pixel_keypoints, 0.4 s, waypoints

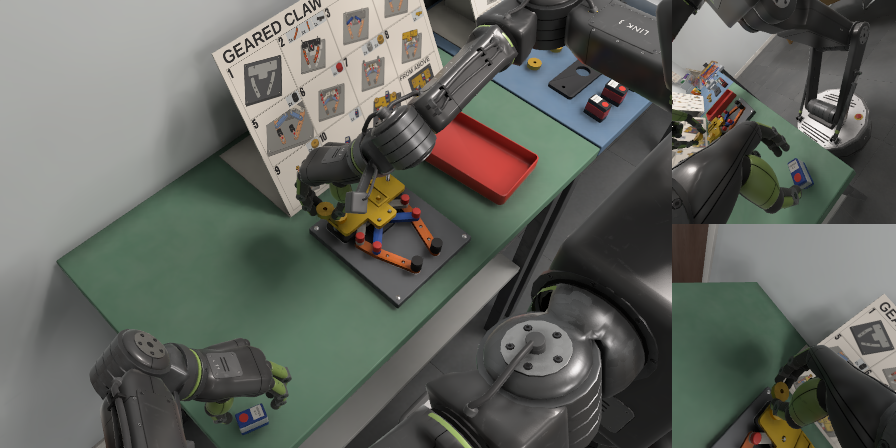R -17 -24 1007, 0 57 82, -90 -35 24, 19, tips 15 29 124, 24 63 126, 6 63 125, -10 41 57, -22 41 52. L -113 241 872, 1 58 81, -91 34 -23, 50, tips 15 -14 124, 24 -79 125, 6 -79 125, -10 -40 66, -21 -39 60. Base. Camera 915, 0 -57 -82

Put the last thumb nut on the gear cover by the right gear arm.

R535347541539429539525421536t502518494i499491497m500491497r500500500l500500500 L402716500387787499440753500t500500500i500500500m500500500r500500500l500500500 B500500500
